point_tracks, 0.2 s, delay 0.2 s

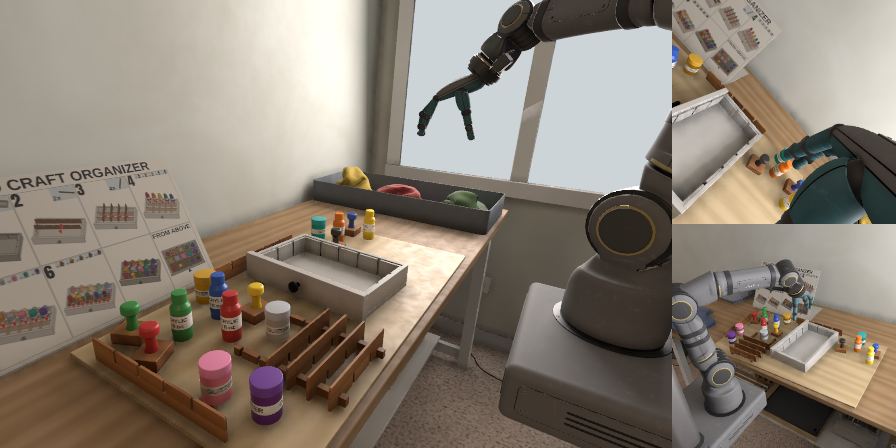R 217 -180 764, -4 95 32, -85 -20 48, 81, tips 13 -10 103, 18 89 104, 3 90 105. Base. Camera 421, 4 -95 -32
0: (452.9, 66.8, 0.726)
1: (470.5, 134.2, 0.740)
2: (420.2, 129.8, 0.789)
3: (0.013, -0.010, 0.103)
4: (0.018, 0.089, 0.104)
5: (0.003, 0.090, 0.105)
base: (0.000, 0.000, 0.000)

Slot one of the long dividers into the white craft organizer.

0: (452.0, 66.9, 0.726)
1: (469.8, 134.2, 0.741)
2: (419.6, 130.0, 0.789)
base: (0.061, 0.000, 0.000)
